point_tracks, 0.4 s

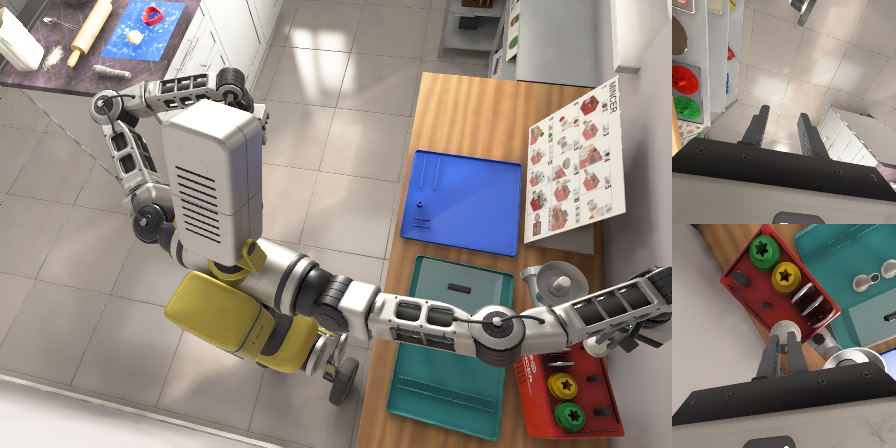R 547 236 874, -1 62 78, -87 -39 30, 12. L -222 -232 1180, 9 42 90, -98 -12 15, 40. Base. Camera 2076, -9 -42 -90
0: (639.2, 312.5, 0.780)
1: (614.0, 343.3, 0.869)
2: (597.5, 335.9, 0.879)
10: (241.0, 109.1, 1.072)
11: (243.1, 136.9, 1.185)
12: (264.1, 138.9, 1.176)
base: (0.000, 0.000, 0.000)

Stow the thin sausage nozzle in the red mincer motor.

0: (636.0, 313.4, 0.787)
1: (606.7, 342.1, 0.879)
2: (596.5, 337.5, 0.884)
10: (240.9, 109.2, 1.071)
11: (243.0, 137.0, 1.185)
12: (264.0, 139.0, 1.175)
